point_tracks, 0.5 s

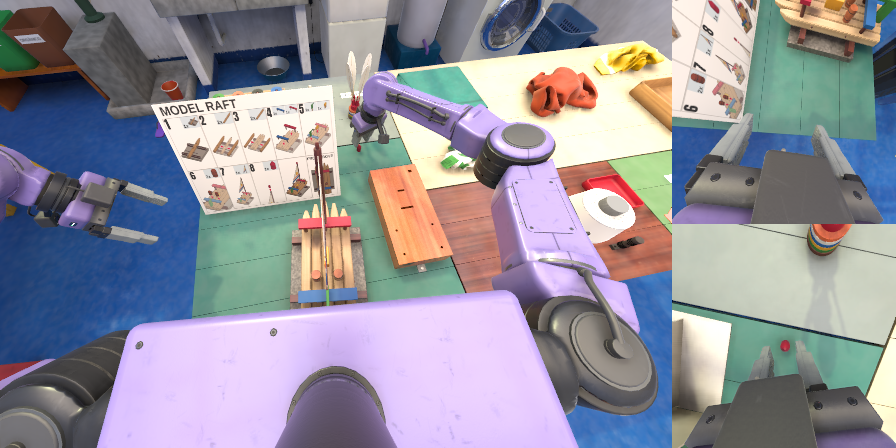R 83 -287 761, -14 21 97, 84 -49 23, 33. L -396 -11 487, 55 30 78, 10 90 -42, 84. Base. Head -5 65. Camera 622, 0 -42 -91
0: (369.6, 114.4, 0.645)
1: (353.0, 141.7, 0.755)
2: (365.8, 135.3, 0.767)
10: (72.6, 196.4, 0.394)
11: (147.2, 240.6, 0.465)
12: (158.7, 197.7, 0.509)
base: (0.000, 0.000, 0.000)
head: (-0.088, 1.135)

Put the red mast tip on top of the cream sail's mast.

0: (367.8, 124.4, 0.677)
1: (352.2, 149.1, 0.787)
2: (364.5, 142.9, 0.799)
10: (72.7, 196.4, 0.394)
11: (147.3, 240.5, 0.466)
12: (158.8, 197.7, 0.510)
